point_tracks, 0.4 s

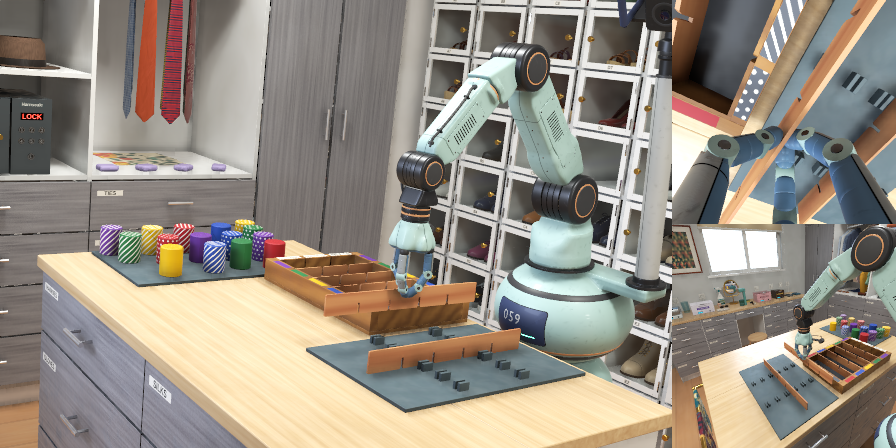R 146 137 1837, -10 97 20, 55 22 -81, 0, tips 0 -9 146, 4 4 145, -6 5 145. Base. Camera 601, 10 -97 -20
0: (412.2, 233.1, 1.813)
1: (402.5, 288.1, 1.846)
2: (408.5, 290.9, 1.829)
3: (0.000, -0.009, 0.146)
4: (0.004, 0.004, 0.145)
5: (-0.006, 0.005, 0.145)
base: (0.000, 0.000, 0.000)

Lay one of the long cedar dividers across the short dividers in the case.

0: (401.8, 223.6, 1.850)
1: (391.1, 275.6, 1.899)
2: (400.4, 282.7, 1.850)
3: (0.000, 0.017, 0.128)
4: (-0.025, -0.015, 0.116)
5: (0.024, -0.013, 0.117)
